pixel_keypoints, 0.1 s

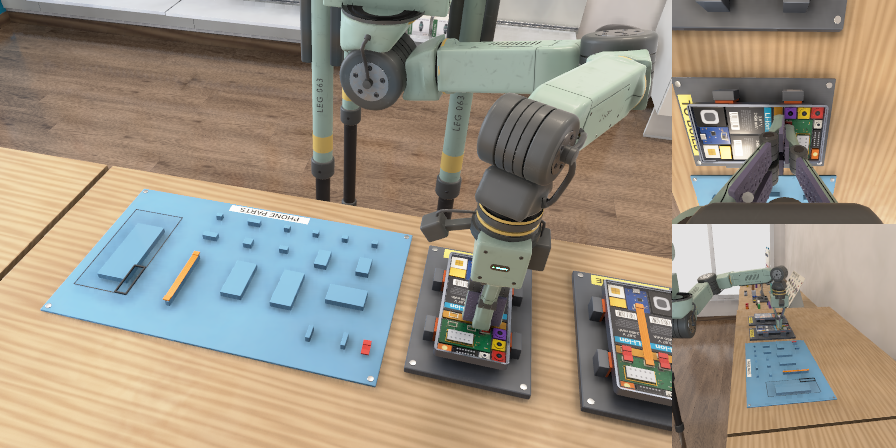R 175 109 672, 1 76 65, -26 63 -73, 0. Camera 1433, 0 -75 -66

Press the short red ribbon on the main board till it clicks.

R662533509644632508643651508
